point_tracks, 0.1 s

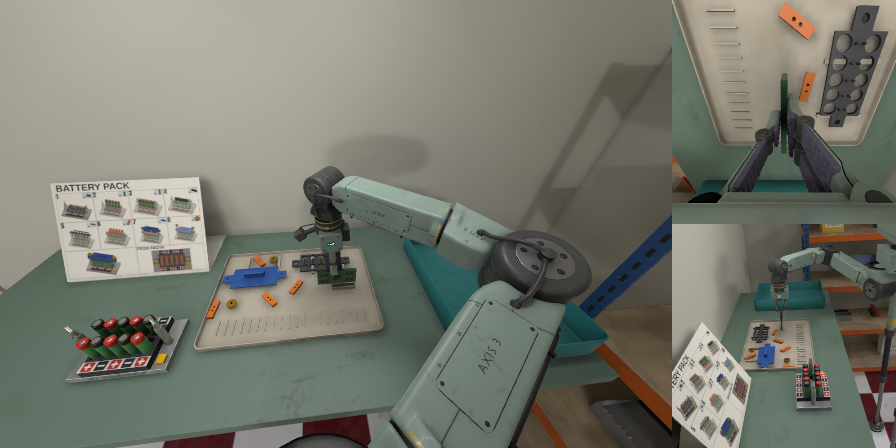R -7 118 629, 7 81 59, -11 -58 81, 7. Base. Camera 562, 0 -81 -58
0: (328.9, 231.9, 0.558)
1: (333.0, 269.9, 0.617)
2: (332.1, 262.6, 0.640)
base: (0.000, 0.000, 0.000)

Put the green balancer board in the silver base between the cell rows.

0: (309.4, 231.9, 0.537)
1: (315.2, 270.3, 0.599)
2: (314.9, 264.7, 0.615)
